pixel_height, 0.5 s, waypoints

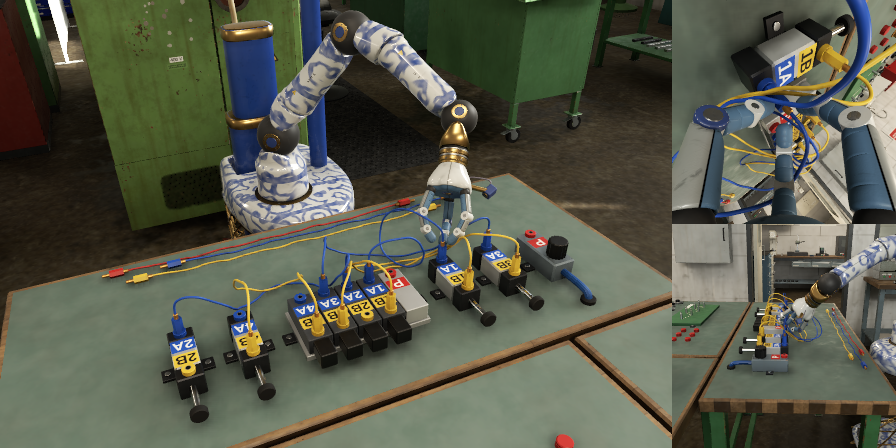R 188 609 914, -20 71 -67, -23 -70 -68, 25, tips 0 -19 146, 18 11 147, -18 11 147. Base. Camera 701, -2 53 85, 100 3 0

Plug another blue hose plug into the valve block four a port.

R442202136500500500498t500500500i499498500m501498500 B500500500
